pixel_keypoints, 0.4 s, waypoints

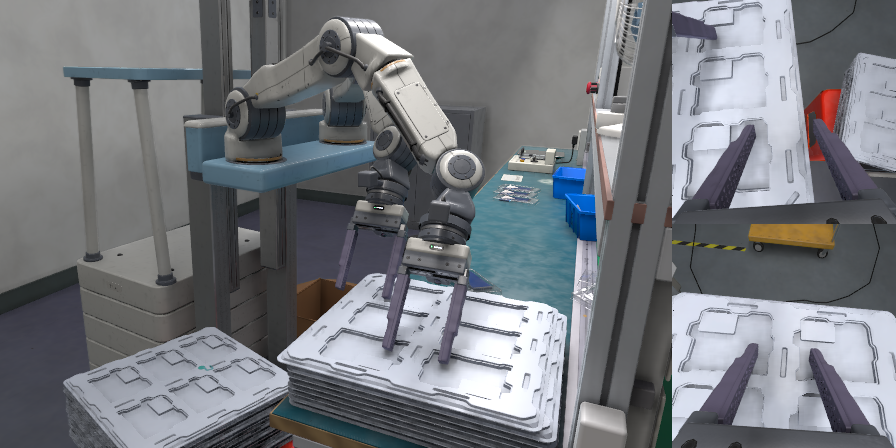R 100 153 659, -29 89 -35, -91 -13 40, 60. L 44 99 841, -25 93 -26, -91 -13 40, 67. Camera 1153, 2 -96 -28

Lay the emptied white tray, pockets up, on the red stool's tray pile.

R600550500605691504553673497 L544487500505585497550598503
